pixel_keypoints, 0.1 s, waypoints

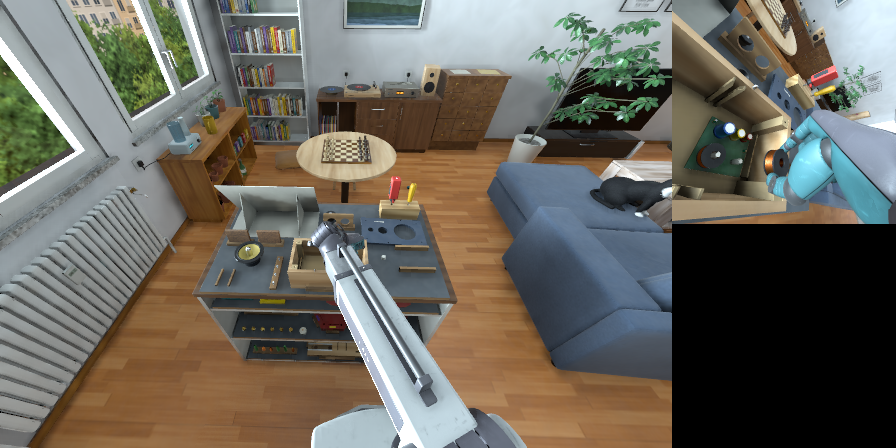R 68 121 928, 33 78 53, 41 -63 66, 14, tips 15 21 122, 16 68 123, 7 33 70, -8 29 64, -17 31 56. Base. Camera 879, 0 -73 -69

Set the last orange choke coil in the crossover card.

R505523539513561540516556530t502519495i502482496m500500500r500500499l500500501 B500500500
